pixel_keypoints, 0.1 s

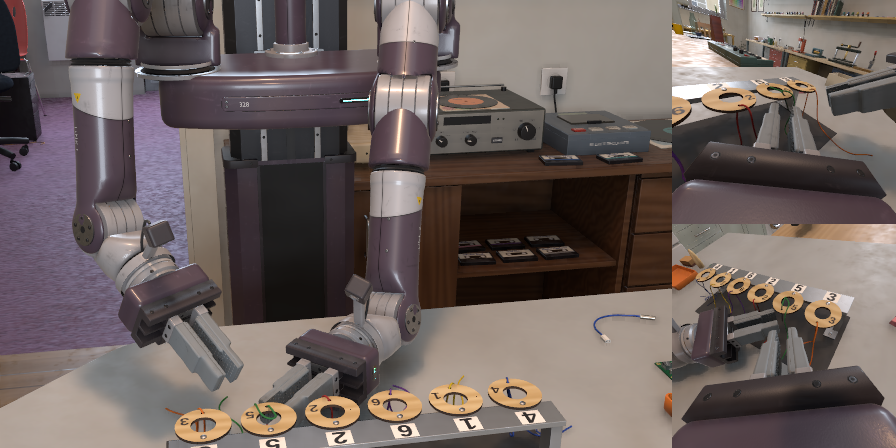R -119 153 833, 64 68 -37, -68 26 -69, 14. L -57 192 822, -56 34 -76, -83 -19 53, 17. Base. Camera 1303, 0 -94 -35

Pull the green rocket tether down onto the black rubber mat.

R323595500 L506696499 B500500500
